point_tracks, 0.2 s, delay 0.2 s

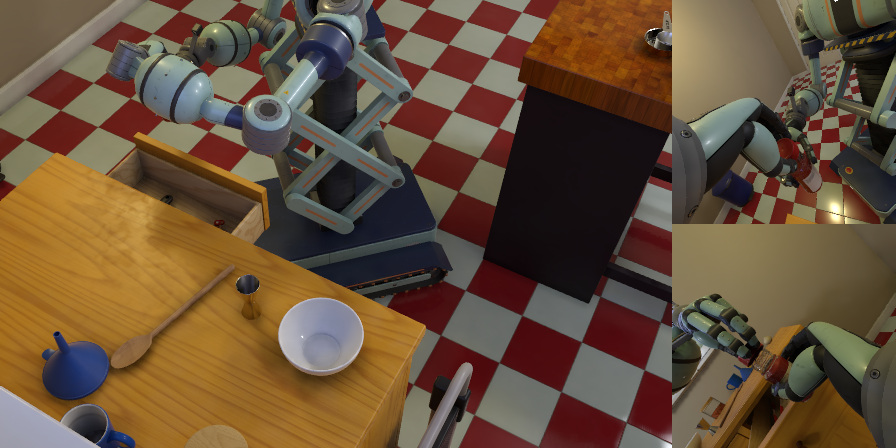R -398 -296 1752, 26 75 -61, -96 18 -20, 35, tips 14 21 124, 21 71 125, 4 71 125, -13 72 122. L -393 -335 1702, 7 43 90, 1 90 -43, 31, tips 15 -20 124, 24 -66 125, 6 -68 125, -10 -43 56. Camera 2081, 0 -64 -77
0: (159.8, 65.4, 1.826)
1: (177.6, 95.3, 1.758)
2: (153.9, 98.7, 1.747)
3: (0.014, 0.021, 0.124)
4: (0.021, 0.071, 0.125)
5: (0.004, 0.071, 0.125)
6: (-0.013, 0.072, 0.122)
10: (147.0, 42.1, 1.594)
11: (161.8, 85.6, 1.691)
12: (163.8, 67.3, 1.713)
13: (0.015, -0.020, 0.124)
14: (0.024, -0.066, 0.125)
15: (0.006, -0.068, 0.125)
16: (-0.010, -0.043, 0.056)

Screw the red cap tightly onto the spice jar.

0: (159.8, 65.4, 1.825)
1: (174.5, 95.7, 1.756)
2: (157.1, 98.2, 1.748)
3: (0.018, 0.061, 0.108)
4: (0.020, 0.051, 0.119)
5: (0.005, 0.057, 0.120)
6: (-0.013, 0.065, 0.120)
10: (151.5, 36.3, 1.607)
11: (162.7, 82.2, 1.697)
12: (164.7, 70.7, 1.717)
13: (0.016, -0.040, 0.120)
14: (0.023, -0.058, 0.123)
15: (0.006, -0.058, 0.121)
16: (-0.010, -0.042, 0.056)
